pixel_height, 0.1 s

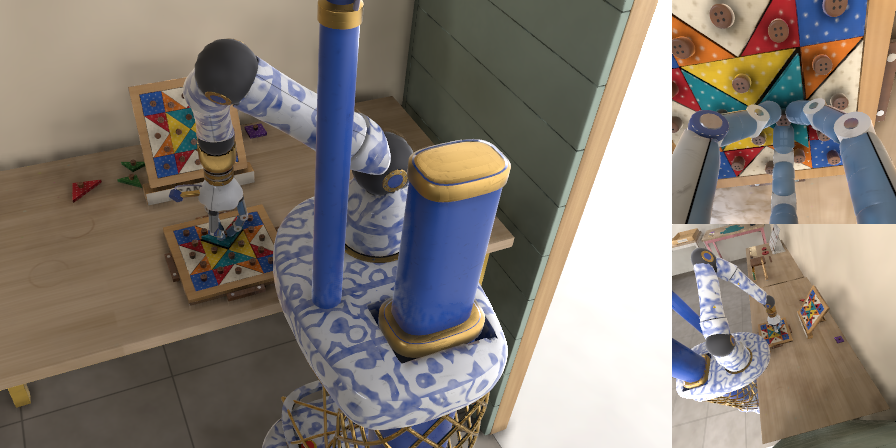R -200 1063 1153, -1 100 1, 28 -1 96, 8, tips 0 -12 146, 9 5 146, -12 7 146. Base. Camera 1107, 3 67 74, 100 -4 0

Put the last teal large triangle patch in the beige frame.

R222232040500500500492t500509495i487492492m512493493 B500500500
